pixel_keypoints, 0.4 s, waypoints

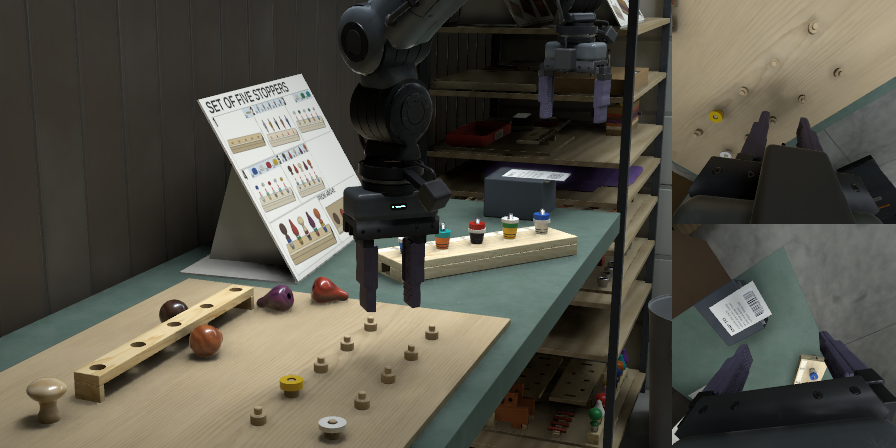R 414 -194 1816, 1 97 23, 76 15 -64, 94. L 60 80 1151, 1 97 24, 96 -7 28, 41. Base. Camera 439, -1 -97 -23

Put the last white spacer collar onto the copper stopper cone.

R737230500705330500764338500 L512495373541667377483677375 B500500500
